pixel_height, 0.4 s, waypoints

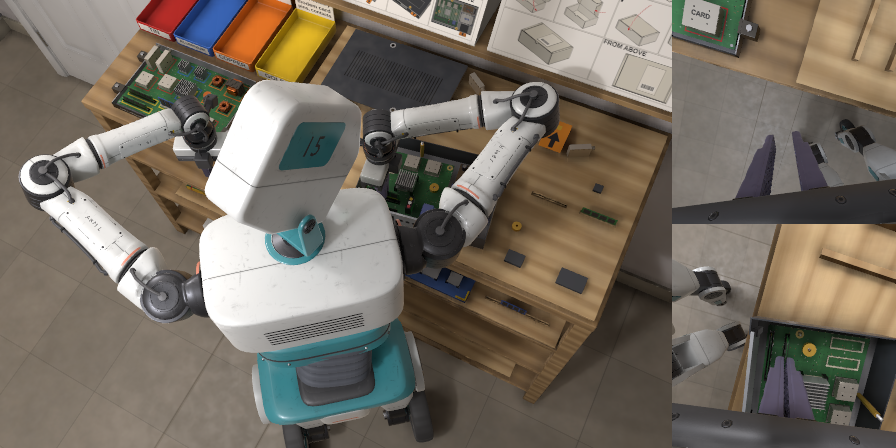R -29 1385 767, 0 100 0, 34 0 94, 3. L -402 1341 793, 0 100 0, 100 0 -7, 26. Base. Camera 1448, -9 89 44, 100 10 0

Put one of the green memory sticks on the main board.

R382194042500499500497 L221179107
